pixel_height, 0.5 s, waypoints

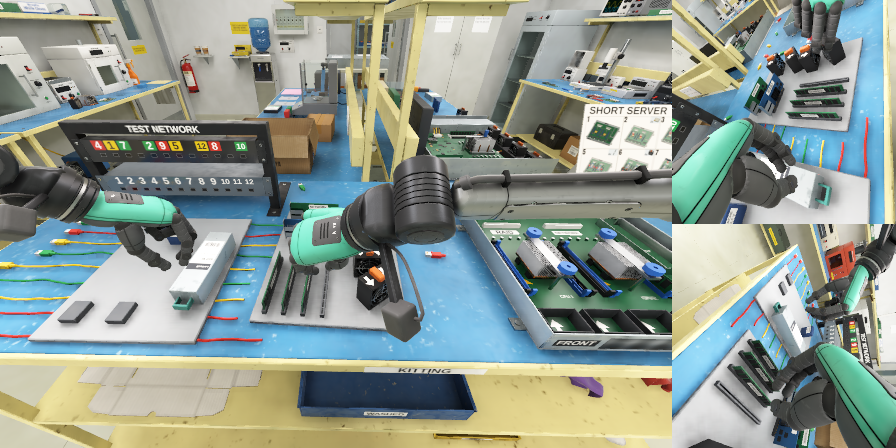R -22 302 279, 3 87 49, -100 0 5, 8, tips 15 35 125, 24 59 126, 6 58 126, -10 40 66, -21 39 60. L -269 302 291, 0 100 0, -77 0 -64, 9, tips 15 -35 124, 24 -59 125, 7 -59 125, -10 -41 66, -21 -39 60. Base. Camera 431, 0 62 79, 100 0 0

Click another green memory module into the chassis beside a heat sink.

R322264130500500500500t500500500i500500500m499500500r500500500l500500500 L172259130500500500499t499499500m500500500r500500500l500500500 B500514500
